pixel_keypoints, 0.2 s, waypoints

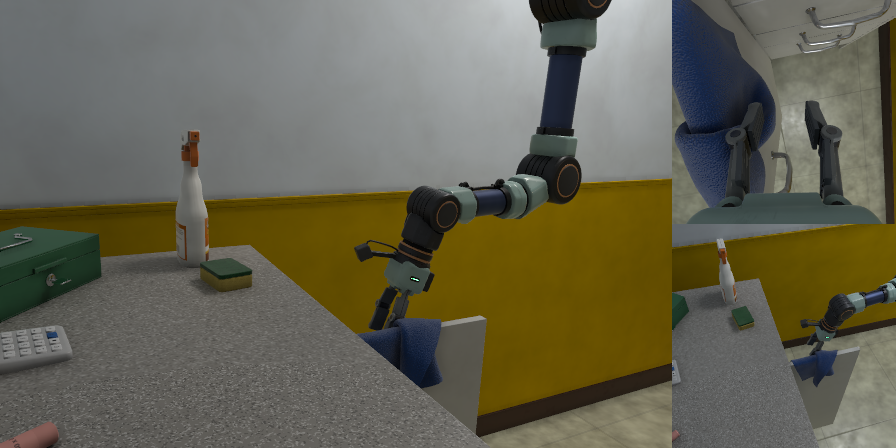R 84 188 970, -37 92 10, -28 -21 94, 45. Base. Camera 1235, 3 -98 -22

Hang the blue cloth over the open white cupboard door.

R570536505550637505538618505 B500500500
